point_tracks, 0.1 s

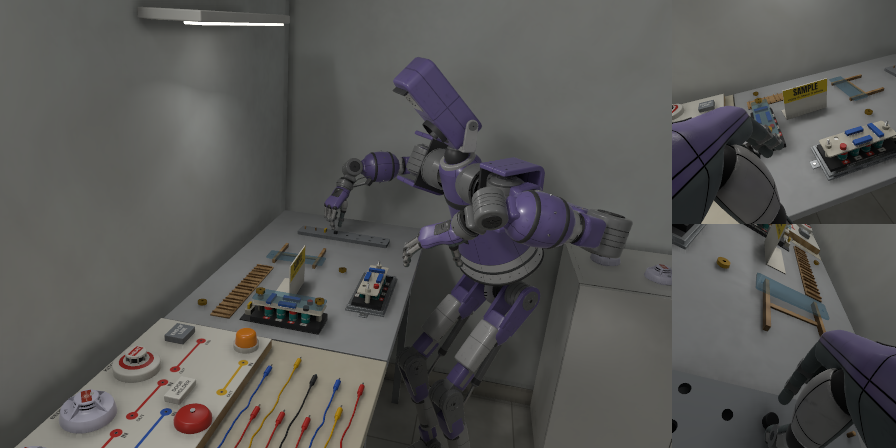R 2 4 2059, -4 94 34, -60 25 -76, 12, tips 15 27 124, 15 66 125, 6 43 74, -10 40 66. L 231 83 1314, 6 71 70, 97 14 -22, 96, tips 15 12 123, 21 -106 124, 4 -106 125, -13 -107 122. Base. Camera 1582, 5 -94 -35
0: (337.0, 193.1, 2.017)
1: (338.3, 223.1, 2.071)
2: (333.0, 225.3, 2.046)
3: (0.015, 0.027, 0.124)
4: (0.015, 0.066, 0.125)
5: (0.006, 0.043, 0.074)
6: (-0.010, 0.040, 0.066)
10: (436.4, 221.7, 1.231)
11: (457.8, 261.7, 1.302)
12: (408.5, 254.3, 1.327)
13: (0.015, 0.012, 0.123)
14: (0.021, -0.106, 0.124)
15: (0.004, -0.106, 0.125)
16: (-0.013, -0.107, 0.122)
base: (0.000, 0.000, 0.000)

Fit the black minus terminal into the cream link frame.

0: (336.6, 195.7, 2.021)
1: (337.9, 225.5, 2.075)
2: (332.6, 227.8, 2.050)
5: (0.006, 0.044, 0.074)
6: (-0.010, 0.040, 0.065)
10: (436.5, 221.6, 1.230)
11: (457.9, 261.6, 1.301)
12: (408.6, 254.2, 1.327)
